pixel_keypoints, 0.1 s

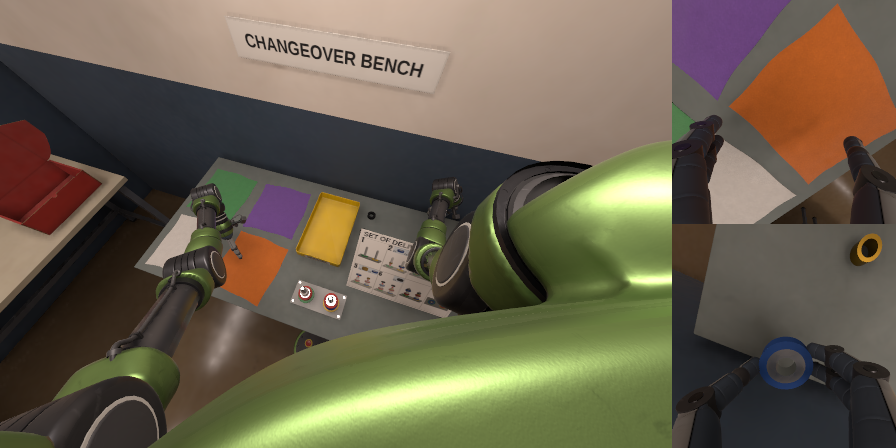R 473 -41 1027, 1 47 88, -98 17 -8, 47, tips 0 -31 145, 12 32 146, -12 34 147. L -416 67 934, 0 47 88, 37 82 -43, 126, tips 0 75 145, 12 -74 147, -12 -74 147. Base. Head -22 62. Camera 981, 0 -47 -88

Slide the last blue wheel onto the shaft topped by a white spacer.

R600456497594478497583481498t500513497i500489498m500489498 L387503500403545500397501500 B500500500
